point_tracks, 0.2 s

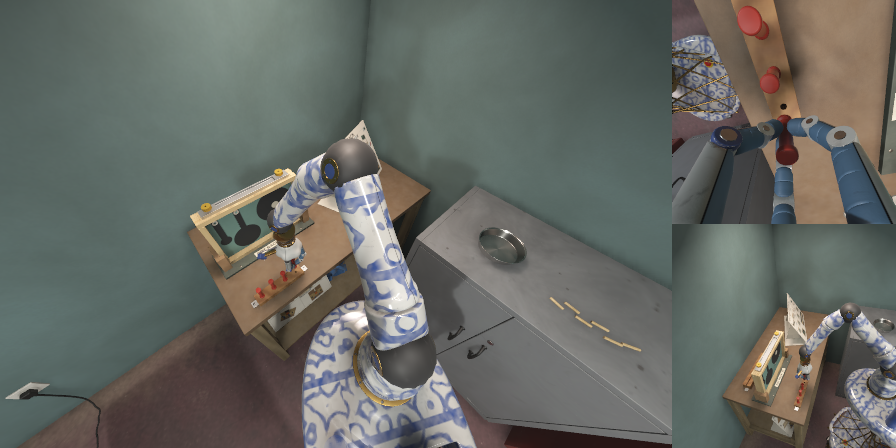R -159 146 837, 0 62 78, 7 -78 62, 7, tips 0 -10 145, 11 6 145, -11 6 145. Base. Camera 834, 0 -63 -78
0: (287.0, 244.5, 0.743)
1: (291.6, 265.4, 0.828)
2: (293.0, 258.9, 0.845)
3: (0.000, -0.010, 0.145)
4: (0.011, 0.006, 0.145)
5: (-0.011, 0.006, 0.145)
base: (0.000, 0.000, 0.000)

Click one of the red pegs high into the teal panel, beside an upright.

0: (286.9, 244.4, 0.742)
1: (291.2, 266.8, 0.823)
2: (293.2, 257.8, 0.847)
3: (0.000, 0.013, 0.130)
4: (-0.017, -0.009, 0.124)
5: (0.017, -0.009, 0.123)
